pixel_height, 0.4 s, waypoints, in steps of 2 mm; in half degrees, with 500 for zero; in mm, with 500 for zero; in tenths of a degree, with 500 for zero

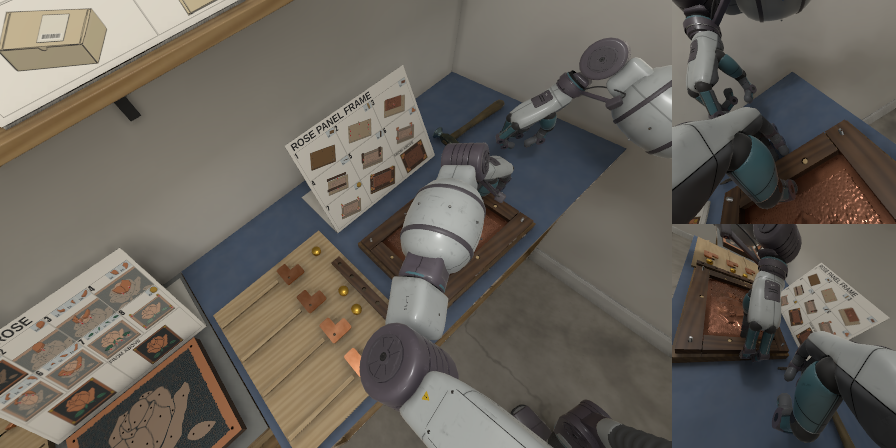R 396 703 642, -1 100 0, -100 -1 1, 11, tips 24 36 133, 26 81 135, 8 54 93. L 300 763 529, 2 100 2, -78 3 -62, 43, tips 21 -27 153, 30 -90 154, 5 -91 154. Base. Camera 1607, -14 84 53, 99 16 0

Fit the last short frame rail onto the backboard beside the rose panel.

R517145452500500500501t500500500i500500500m500500500 L487190432500500500505t501505500i500501500m500499500 B500500500
